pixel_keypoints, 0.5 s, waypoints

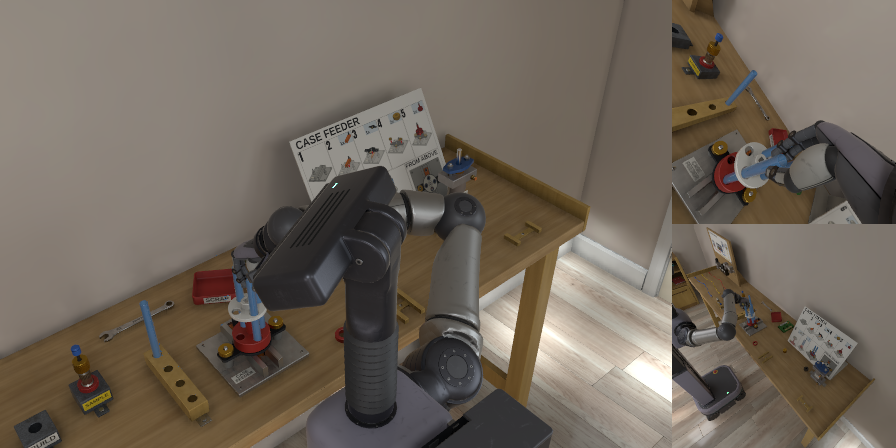R -160 111 1310, 0 79 62, -75 -41 52, 9, tips 13 27 104, 20 49 105, 5 47 105, -9 35 48. Base. Camera 1079, -3 -80 -60

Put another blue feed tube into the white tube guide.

R409514501420594500408582502t500499500i500500500m500501500r500500500
